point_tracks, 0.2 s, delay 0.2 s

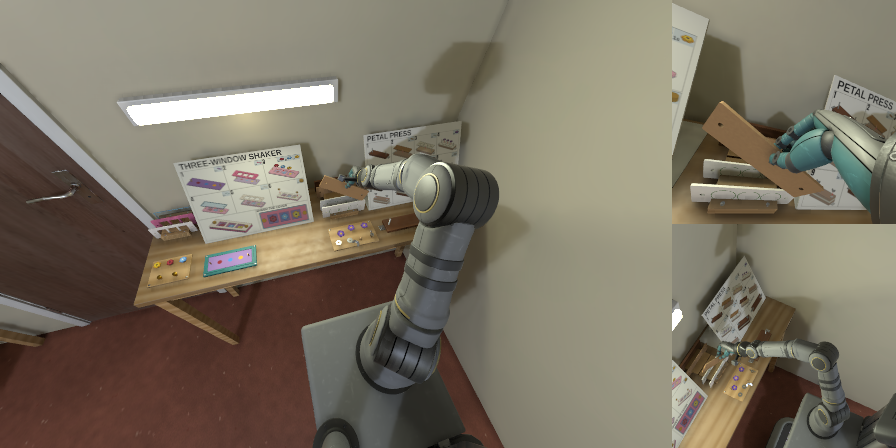R 43 -146 820, -38 40 83, 17 -85 49, 0, tips 13 32 105, 19 43 106, 3 45 105. Base. Camera 1543, 0 -62 -79
0: (362.7, 162.7, 0.720)
1: (346.4, 185.3, 0.815)
2: (347.2, 181.1, 0.825)
3: (0.013, 0.032, 0.105)
4: (0.019, 0.043, 0.106)
5: (0.003, 0.045, 0.105)
base: (0.000, 0.000, 0.000)

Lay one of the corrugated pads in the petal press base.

0: (379.5, 172.9, 0.701)
1: (354.5, 190.7, 0.788)
2: (356.5, 187.2, 0.799)
3: (0.014, 0.043, 0.101)
4: (0.017, 0.036, 0.103)
5: (0.003, 0.042, 0.104)
